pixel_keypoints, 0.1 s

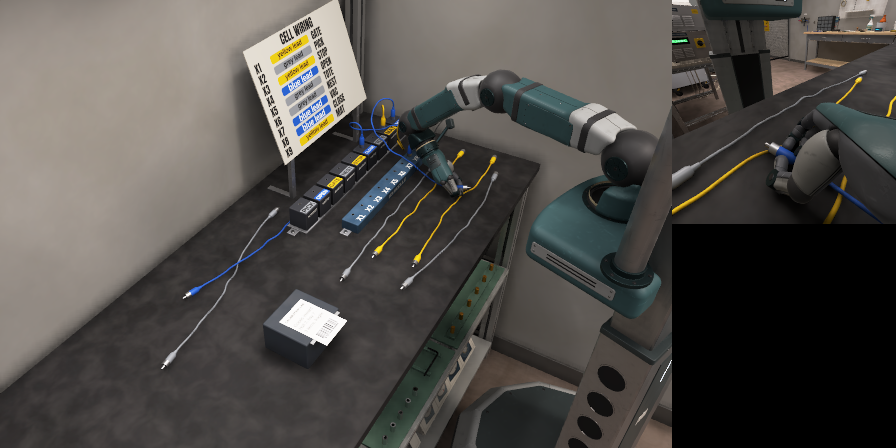R 351 -90 1734, 67 62 42, -10 63 -77, 2, tips 18 34 104, 19 58 105, 6 44 71. Base. Camera 1027, 0 -77 -63

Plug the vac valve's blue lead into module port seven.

R598405497624445496624450499t501514494i502488495m500500498 B500500500
